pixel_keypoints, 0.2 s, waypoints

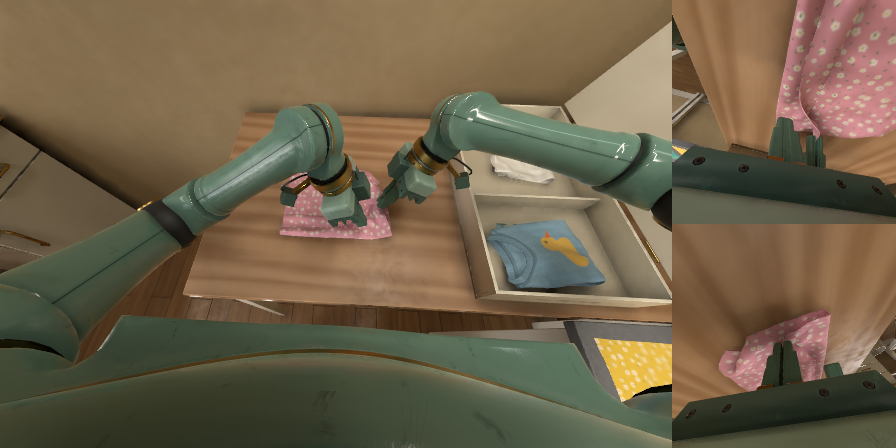R 105 -50 499, -43 51 75, -2 82 -57, 2. L 50 -8 452, 41 50 76, 7 -85 52, 0. Base. Head 3 64. Camera 460, 0 -44 -90

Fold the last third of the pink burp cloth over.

R585402527547458514548471502 L502441525526488523525505517 B500500500
